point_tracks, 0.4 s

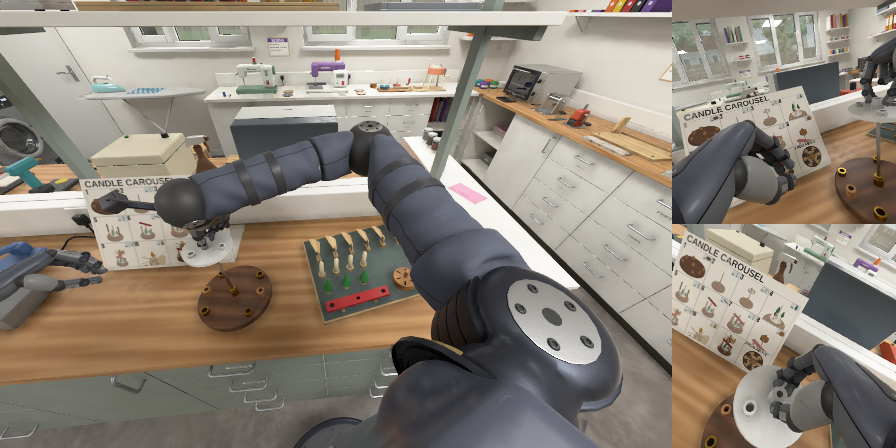R -305 37 531, -26 72 64, -17 -69 70, 13, tips 15 33 125, 24 62 126, 6 59 125, -10 43 56, -22 42 51. L -534 113 505, 53 33 78, 0 92 -39, 5, tips 15 -37 125, 21 -57 126, 4 -57 126, -12 -57 122, -28 -60 109. Base. Head -41 43. Camera 638, 0 -73 -68
0: (197.6, 198.2, 0.453)
1: (202.7, 244.1, 0.519)
2: (206.0, 233.8, 0.542)
3: (0.015, 0.033, 0.125)
4: (0.024, 0.062, 0.126)
5: (0.006, 0.059, 0.125)
6: (-0.010, 0.043, 0.056)
7: (-0.022, 0.042, 0.051)
10: (5.2, 263.2, 0.411)
11: (92.6, 279.4, 0.500)
12: (97.2, 268.2, 0.510)
13: (0.015, -0.037, 0.125)
14: (0.021, -0.057, 0.126)
15: (0.004, -0.057, 0.126)
16: (-0.012, -0.057, 0.122)
17: (-0.028, -0.060, 0.109)
base: (0.000, 0.000, 0.000)
head: (-0.722, 0.750)

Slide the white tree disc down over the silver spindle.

0: (198.0, 202.5, 0.458)
1: (205.1, 245.5, 0.529)
2: (207.0, 239.0, 0.543)
3: (0.018, 0.049, 0.120)
4: (0.022, 0.052, 0.123)
5: (0.005, 0.053, 0.122)
6: (-0.011, 0.044, 0.055)
7: (-0.021, 0.041, 0.051)
10: (5.4, 263.0, 0.411)
11: (92.7, 279.4, 0.500)
12: (97.4, 268.0, 0.510)
13: (0.015, -0.036, 0.125)
17: (-0.028, -0.059, 0.109)
head: (-0.721, 0.751)
